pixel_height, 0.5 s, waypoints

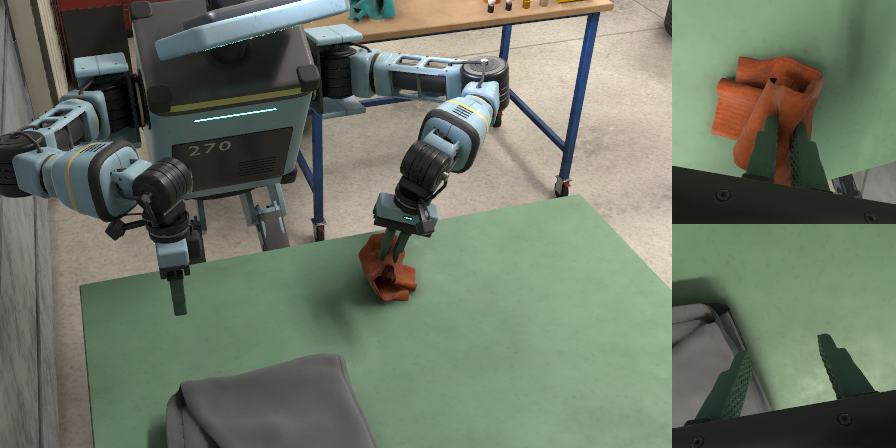R -264 928 1075, 2 100 -9, -24 9 97, 61. L 100 1009 1290, -28 96 -1, -96 -28 -1, 13. Base. Camera 1091, 0 59 81, 100 0 0

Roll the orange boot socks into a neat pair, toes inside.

R178295164 L383255078500500536496 B500500500
